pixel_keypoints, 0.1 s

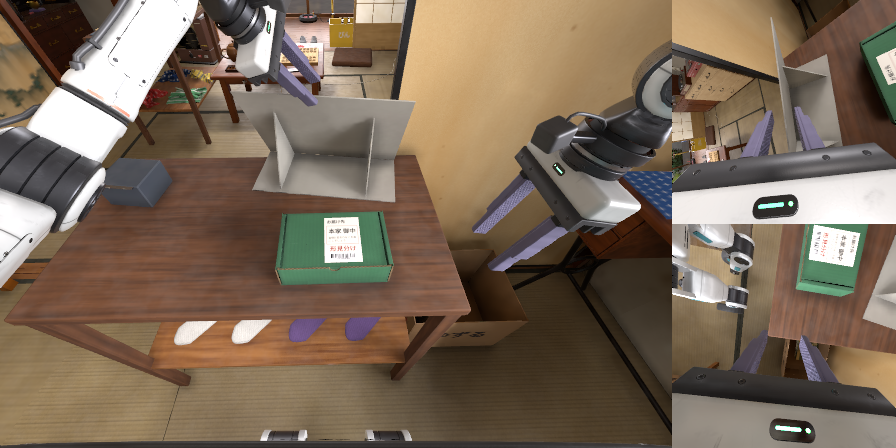R 247 32 424, -21 61 76, -3 -78 62, 60. L -51 -277 543, 47 13 87, -10 99 -10, 40. Base. Head 0 50. Camera 1275, 0 -64 -77

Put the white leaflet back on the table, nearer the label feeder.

R715450500 L436238512474320509477280510 B500500500 E499500
